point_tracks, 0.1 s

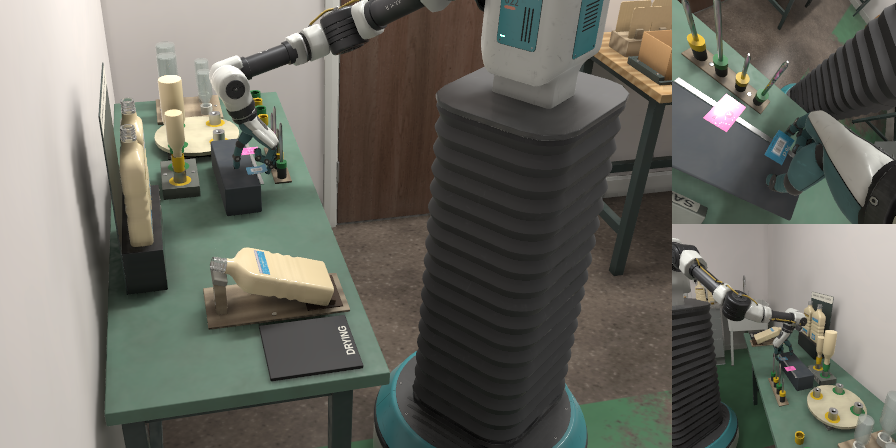R -199 -138 1905, -30 85 44, 92 13 37, 42, tips 15 8 124, 15 86 126, 6 44 74, -10 40 66, -22 39 60. Base. Camera 987, 1 -85 -53
0: (264.8, 120.0, 1.852)
1: (239.5, 163.3, 1.894)
2: (264.1, 167.4, 1.917)
3: (0.015, 0.008, 0.124)
4: (0.015, 0.086, 0.126)
5: (0.006, 0.044, 0.074)
6: (-0.010, 0.040, 0.066)
7: (-0.022, 0.039, 0.060)
base: (0.000, 0.000, 0.000)

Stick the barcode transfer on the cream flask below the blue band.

0: (264.4, 119.3, 1.851)
1: (240.4, 162.9, 1.893)
2: (262.3, 166.5, 1.914)
3: (0.015, 0.014, 0.124)
4: (0.015, 0.083, 0.126)
6: (-0.010, 0.040, 0.065)
